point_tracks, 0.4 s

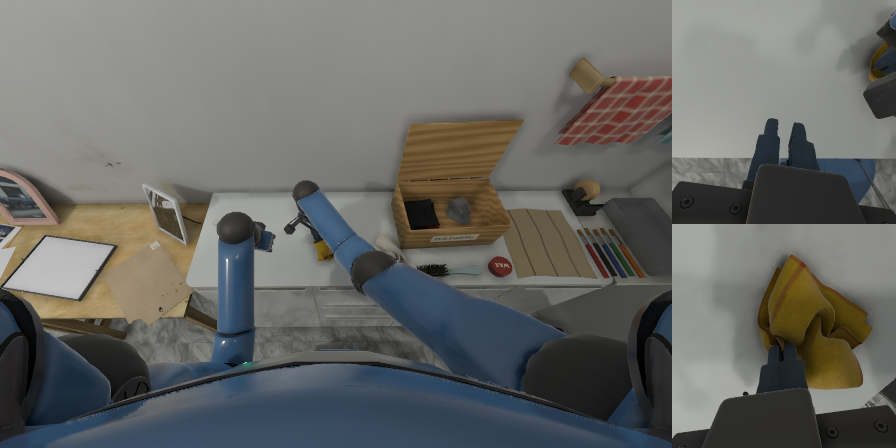R -63 45 910, 10 59 80, 78 46 -43, 3. L -217 65 775, 0 24 97, 98 17 -4, 14. Base. Head 0 58. Camera 832, 0 -53 -85
0: (311.5, 214.7, 0.814)
1: (315.0, 234.1, 0.915)
2: (319.8, 237.2, 0.905)
10: (250.8, 236.8, 0.659)
11: (268.8, 245.4, 0.775)
12: (258.0, 243.4, 0.776)
base: (0.000, 0.000, 0.000)
head: (0.002, 1.011)

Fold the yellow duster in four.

0: (310.0, 215.3, 0.824)
1: (313.9, 234.7, 0.925)
2: (318.8, 237.8, 0.914)
10: (250.8, 236.8, 0.659)
11: (268.8, 245.4, 0.775)
12: (258.1, 243.4, 0.776)
